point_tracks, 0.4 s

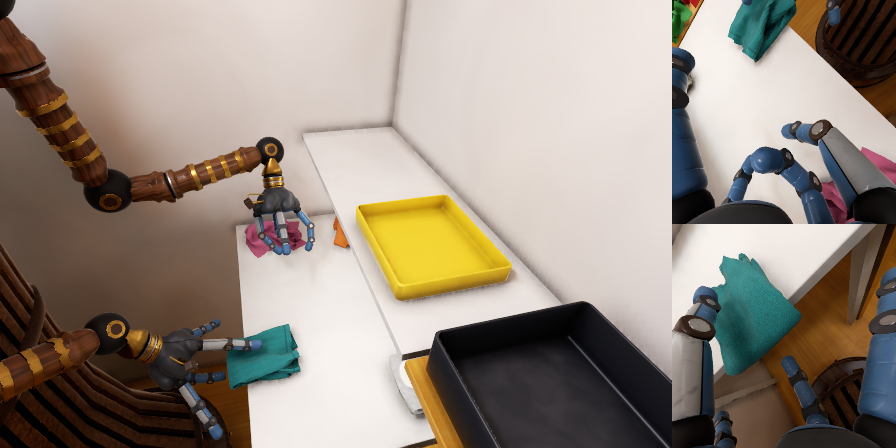R -274 360 906, 63 51 59, -74 64 23, 111, tips 0 -122 175, 146 0 158, 0 8 177, -146 0 158. L -156 73 1091, 12 99 9, -97 13 -22, 64, tips 0 9 176, 139 0 161, 0 -75 179, 26 0 113. Camera 1615, 3 -81 -59
0: (177.8, 357.3, 0.835)
1: (239.6, 357.4, 0.890)
2: (203.5, 386.8, 0.921)
3: (0.000, -0.122, 0.175)
4: (0.146, 0.000, 0.158)
5: (0.000, 0.008, 0.177)
6: (-0.146, 0.000, 0.158)
10: (276.0, 207.3, 1.080)
11: (266.8, 250.5, 1.081)
12: (295.6, 246.2, 1.100)
13: (0.000, 0.009, 0.176)
14: (0.139, 0.000, 0.161)
15: (0.000, -0.075, 0.179)
16: (0.026, 0.000, 0.113)

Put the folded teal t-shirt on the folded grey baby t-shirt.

0: (179.5, 357.2, 0.835)
1: (241.1, 357.3, 0.890)
2: (205.1, 386.7, 0.920)
6: (-0.146, 0.000, 0.157)
10: (276.0, 207.3, 1.080)
11: (266.7, 250.5, 1.081)
12: (295.6, 246.2, 1.100)
14: (0.140, 0.000, 0.160)
16: (0.025, 0.000, 0.113)
